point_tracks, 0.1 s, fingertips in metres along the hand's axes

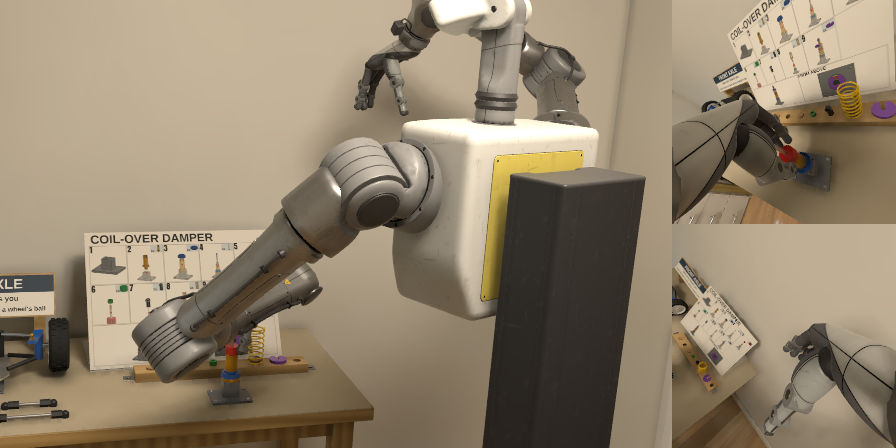R 93 -245 1869, -6 98 21, -65 -20 74, 104, tips 9 -10 133, 25 112 135, 7 113 135, -11 113 131. L -206 238 1775, -7 98 21, 84 17 -52, 29, tips 15 -28 134, 26 -73 135, 6 -73 136, -11 -43 71. Base. Camera 734, 6 -98 -21
0: (384.0, 46.8, 1.844)
1: (400.6, 108.6, 1.823)
2: (359.9, 102.5, 1.914)
3 thumb: (0.009, -0.010, 0.133)
4 index: (0.025, 0.112, 0.135)
5 middle: (0.007, 0.113, 0.135)
6 ring: (-0.011, 0.113, 0.131)
10: (233.8, 284.8, 1.751)
11: (240.9, 346.2, 1.763)
12: (221.4, 340.2, 1.788)
13 thumb: (0.015, -0.028, 0.134)
14 index: (0.026, -0.073, 0.135)
15 middle: (0.006, -0.073, 0.136)
16 ring: (-0.011, -0.043, 0.071)
base: (0.000, 0.000, 0.000)

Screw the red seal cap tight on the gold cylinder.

0: (383.9, 46.8, 1.844)
1: (400.6, 108.5, 1.824)
2: (359.9, 102.5, 1.915)
10: (233.5, 285.6, 1.749)
11: (238.6, 346.4, 1.763)
12: (223.2, 341.3, 1.785)
13 thumb: (0.016, -0.032, 0.134)
14 index: (0.026, -0.068, 0.135)
15 middle: (0.006, -0.069, 0.136)
